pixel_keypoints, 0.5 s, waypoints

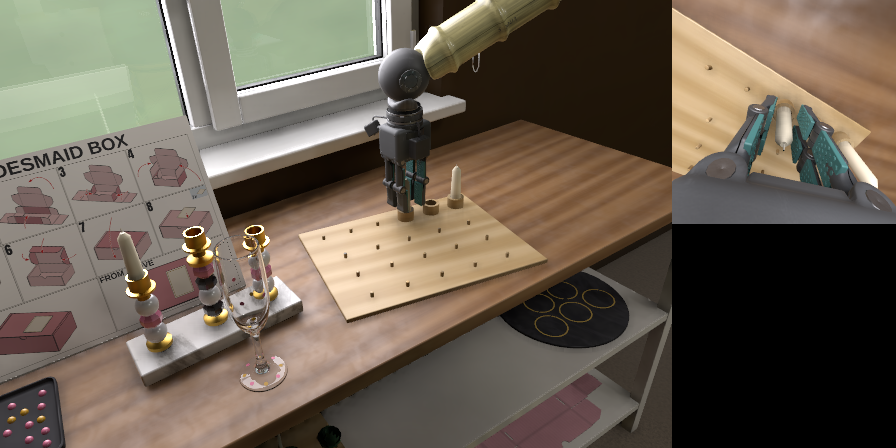R 134 -53 988, 9 86 51, 83 -34 44, 30. Camera 1286, -8 -86 -51

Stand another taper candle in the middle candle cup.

R568360493563452499573446489
